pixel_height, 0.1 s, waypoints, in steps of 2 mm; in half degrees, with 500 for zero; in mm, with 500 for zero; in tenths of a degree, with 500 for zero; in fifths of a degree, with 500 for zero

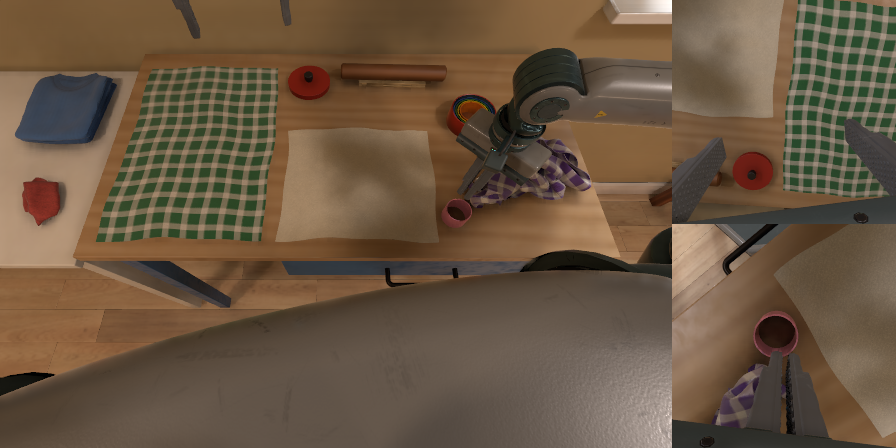R 266 551 318, 0 100 0, -71 0 70, 6. L -145 308 475, 0 100 0, -98 0 -22, 128. Base. Head -13 66. Camera 1470, 0 92 40, 100 0 0

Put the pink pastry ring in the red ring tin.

R457209434500500500503 L240019581500500500500 E500497
